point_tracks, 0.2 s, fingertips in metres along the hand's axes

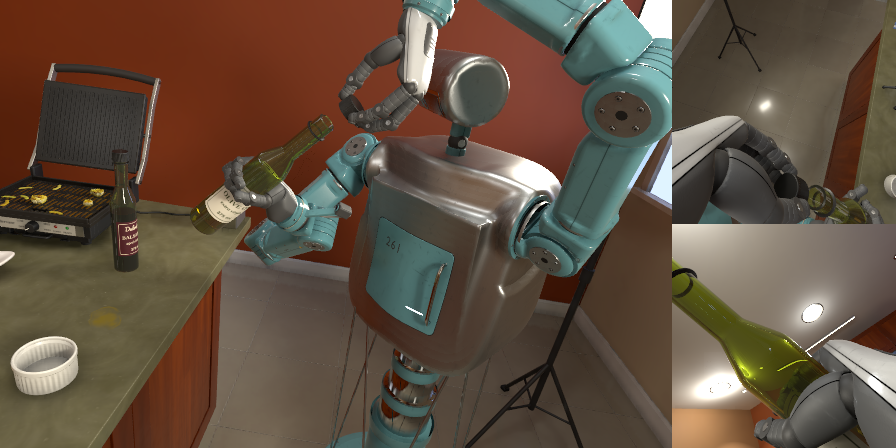R -150 -57 636, -39 16 -91, -50 -86 6, 0, tips 20 26 125, 20 43 108, 4 37 103. L 25 -157 585, -77 46 44, -38 -89 26, 24, tips 16 -26 124, 22 -64 126, 4 -65 125. Camera 580, 14 -91 -39
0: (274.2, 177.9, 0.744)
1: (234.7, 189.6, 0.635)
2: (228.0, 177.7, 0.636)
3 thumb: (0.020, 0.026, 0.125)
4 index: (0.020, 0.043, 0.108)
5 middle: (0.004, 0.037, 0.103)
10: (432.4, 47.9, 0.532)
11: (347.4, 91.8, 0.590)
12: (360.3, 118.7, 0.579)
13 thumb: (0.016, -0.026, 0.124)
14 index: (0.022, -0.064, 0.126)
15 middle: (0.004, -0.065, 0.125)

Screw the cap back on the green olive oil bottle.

0: (260.4, 183.1, 0.758)
1: (212.6, 199.4, 0.656)
2: (206.3, 187.8, 0.657)
3 thumb: (0.021, 0.050, 0.121)
4 index: (0.022, 0.029, 0.098)
5 middle: (0.003, 0.027, 0.087)
10: (407.7, 79.1, 0.533)
11: (326.6, 117.5, 0.594)
12: (333.8, 136.7, 0.589)
13 thumb: (0.019, -0.057, 0.113)
14 index: (0.020, -0.043, 0.118)
15 middle: (0.004, -0.054, 0.121)
